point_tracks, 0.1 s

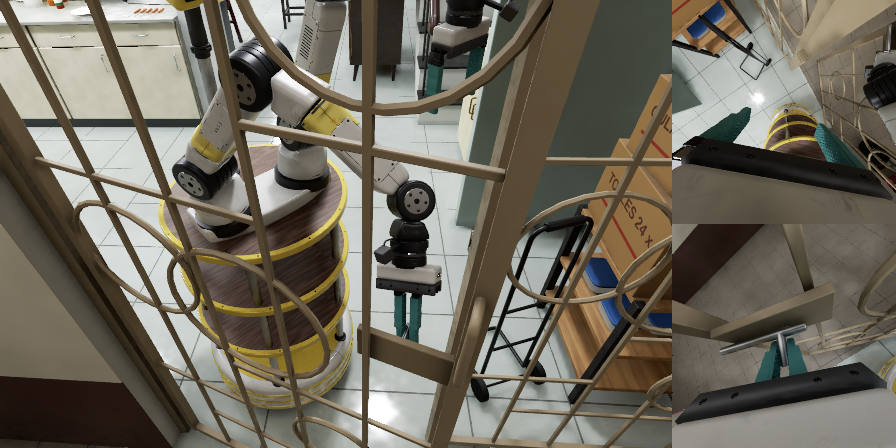R 134 217 785, 0 99 10, -87 -5 49, 14. L 236 -259 853, 4 75 66, -76 45 -47, 110. Camera 1674, -4 -75 -66
0: (407.6, 275.9, 0.773)
1: (415.0, 340.4, 0.776)
2: (397.9, 337.1, 0.793)
10: (459.9, 34.5, 0.774)
11: (429.7, 106.4, 0.823)
12: (470.1, 86.5, 0.884)

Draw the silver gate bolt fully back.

0: (403.9, 269.0, 0.785)
1: (408.0, 331.8, 0.793)
2: (397.9, 330.0, 0.802)
10: (459.6, 34.6, 0.774)
11: (429.4, 106.5, 0.823)
12: (469.9, 86.6, 0.883)
